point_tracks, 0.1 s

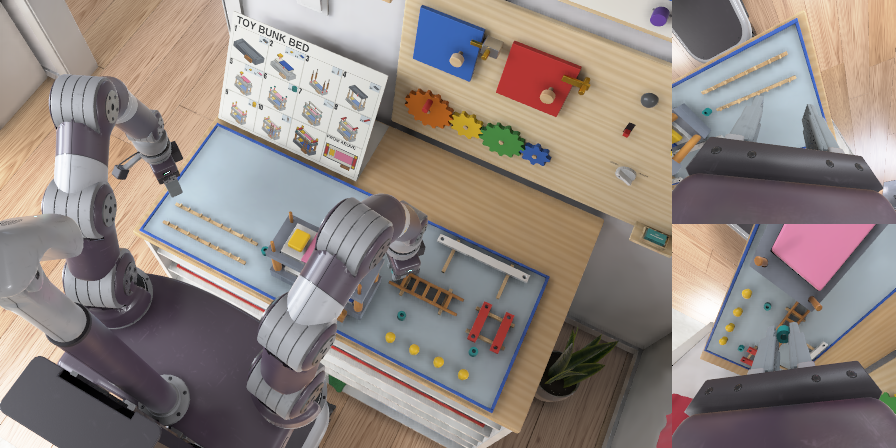R 128 94 1379, 1 43 90, -30 -86 41, 18. L -381 -101 1513, 1 43 90, -47 -79 38, 56. Base. Camera 2188, -1 -43 -90
0: (400.3, 245.0, 1.270)
1: (399.0, 276.0, 1.371)
2: (392.9, 260.0, 1.387)
10: (155.9, 151.7, 1.405)
11: (162.8, 166.5, 1.528)
12: (175.3, 192.0, 1.499)
base: (0.000, 0.000, 0.000)

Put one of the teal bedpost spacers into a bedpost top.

0: (386.6, 227.2, 1.257)
1: (383.9, 258.4, 1.359)
2: (381.7, 245.6, 1.371)
10: (156.0, 151.7, 1.405)
11: (162.9, 166.5, 1.528)
12: (175.4, 192.0, 1.499)
